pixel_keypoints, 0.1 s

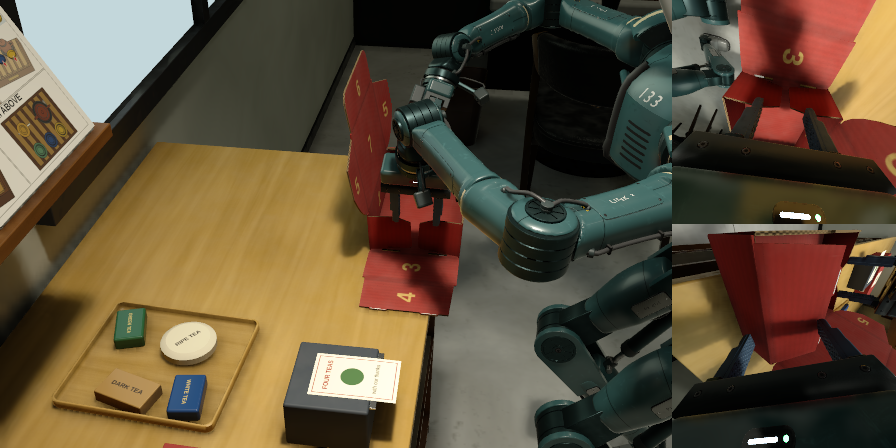R 155 -144 1527, -33 93 -16, 6 -15 -99, 88. L 135 -15 1355, 6 65 76, -98 -11 17, 56. Base. Camera 1644, -3 -82 -57

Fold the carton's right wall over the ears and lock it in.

R601304493576397499583385502 L579422506555494505603500504 B500500500
